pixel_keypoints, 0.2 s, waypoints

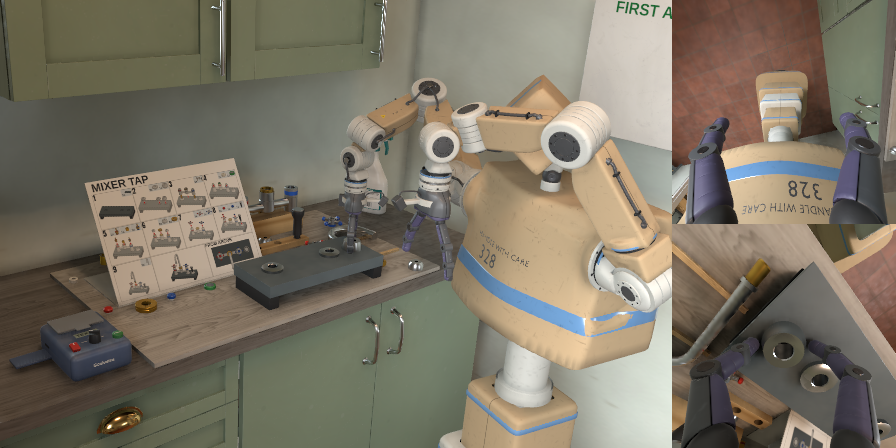R 42 50 2048, -5 93 36, -11 35 -93, 58, tips 0 -38 146, 0 37 147. L 178 68 1514, -5 93 35, -46 -34 82, 126, tips 0 75 146, 0 -74 147. Base. Camera 864, 6 -93 -35

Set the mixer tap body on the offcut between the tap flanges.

R517459499516515500513532497t500500500i500501500 L595464500 B500500500
